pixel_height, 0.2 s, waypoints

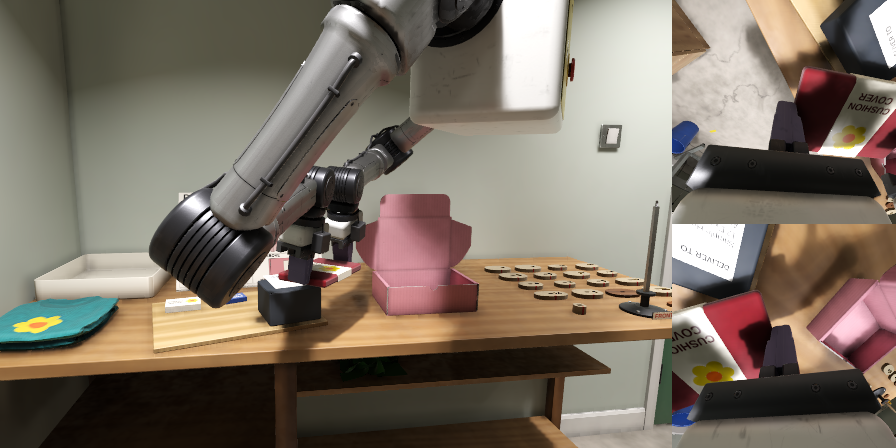R 16 215 921, 1 95 30, 50 -27 83, 0. L -68 216 770, -13 99 6, 48 1 88, 0. Base. Camera 366, 0 15 99, 100 -1 0

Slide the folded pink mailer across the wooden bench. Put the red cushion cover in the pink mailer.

R341256153499501501500 L300274151501501499500 B500500485
